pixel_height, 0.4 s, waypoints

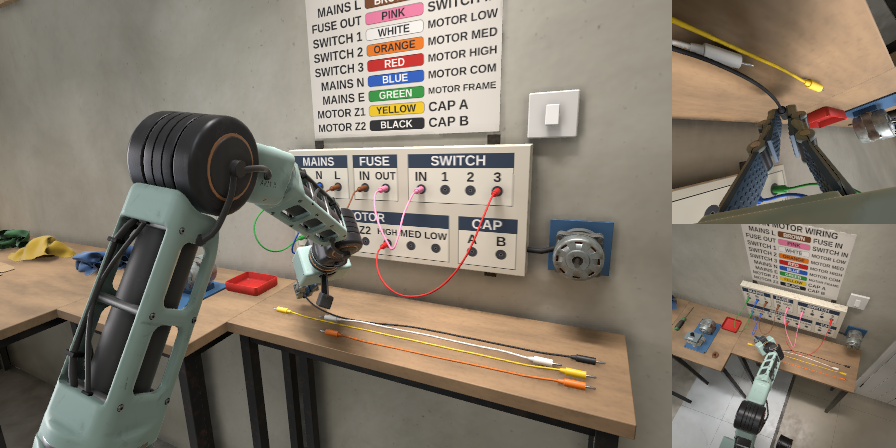R -92 362 892, -31 63 71, -91 0 -41, 11. Base. Camera 412, -1 23 97, 100 6 0

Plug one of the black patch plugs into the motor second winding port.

R311287085499557500489
